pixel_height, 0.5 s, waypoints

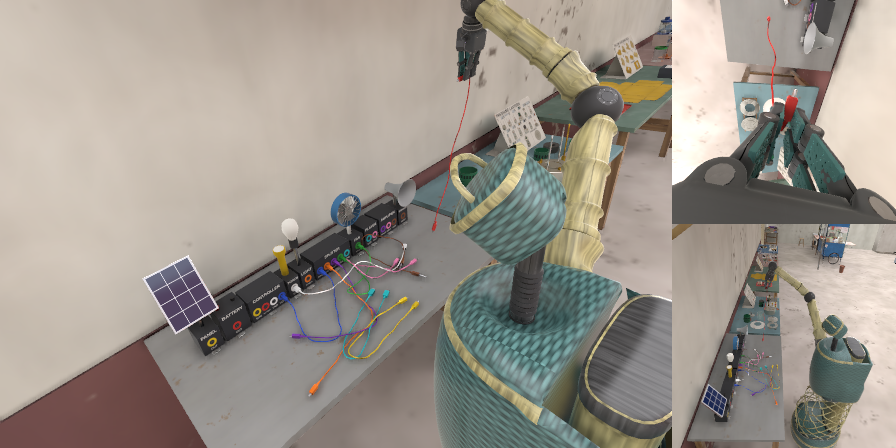R 416 320 1415, 1 95 30, -52 -25 82, 12. Base. Camera 976, -7 52 85, 99 14 0

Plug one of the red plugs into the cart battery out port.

R466071655500500500488 B500500500
